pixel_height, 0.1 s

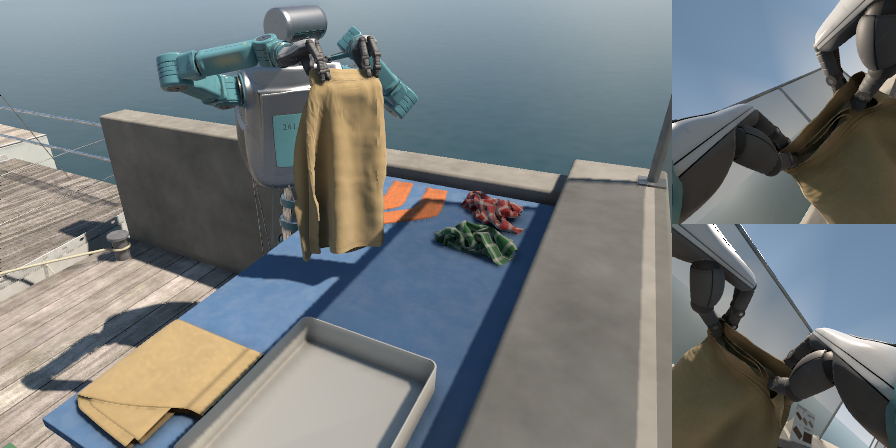R -34 204 1160, 49 64 -59, 41 -77 -49, 1, tips 19 34 125, 21 52 126, 4 49 127. L 79 205 1203, 18 65 -74, -16 76 63, 0, tips 15 -36 125, 22 -51 126, 3 -49 125. Base. Camera 752, -1 46 89, 100 3 0

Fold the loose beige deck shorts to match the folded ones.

R323076549500500500499t501537482i497472485m501486491 L369072547500500500500t505461480i496527486m502510494 B500500500
